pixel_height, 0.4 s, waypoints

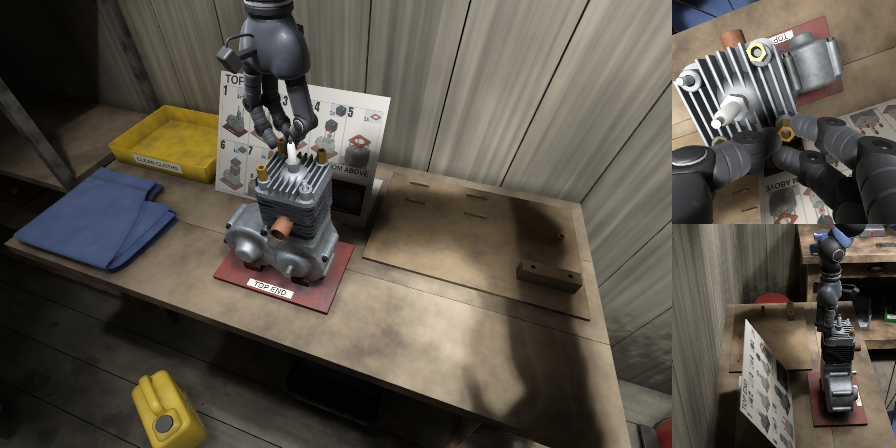R -84 302 472, -1 100 -1, -74 0 67, 0, tips 0 -13 175, 15 14 178, -15 1 174. Base. Camera 606, 0 74 68, 100 0 0

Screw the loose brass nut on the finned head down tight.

R282135304501437500513t500492500i500507500m500513502 B500500500
